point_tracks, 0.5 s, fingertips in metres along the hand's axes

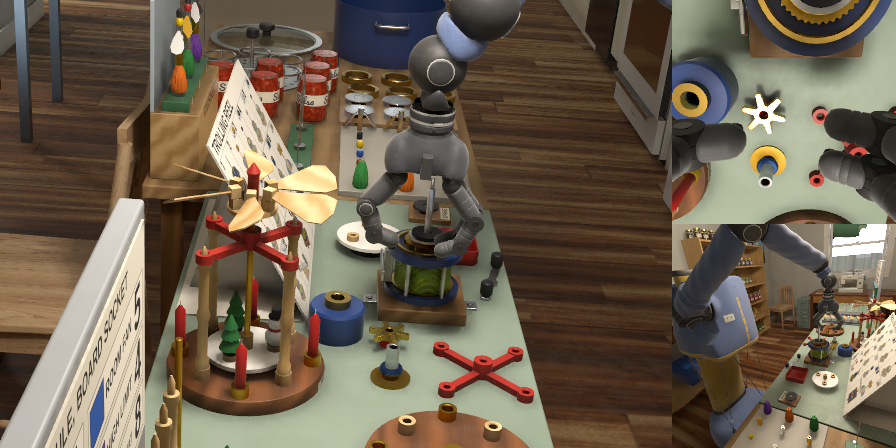R 111 34 1552, -8 91 41, 99 11 -4, 48, tips 0 -36 159, 15 35 160, -15 35 160. Base. Camera 807, 7 -91 -41
0: (424.6, 167.0, 1.503)
1: (390.2, 244.8, 1.553)
2: (439.3, 250.1, 1.550)
3 thumb: (0.000, -0.036, 0.159)
4 index: (0.015, 0.035, 0.160)
5 middle: (-0.015, 0.035, 0.160)
base: (0.000, 0.000, 0.000)

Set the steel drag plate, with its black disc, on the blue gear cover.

0: (435.4, 136.2, 1.584)
1: (408.2, 205.8, 1.654)
2: (445.0, 221.2, 1.614)
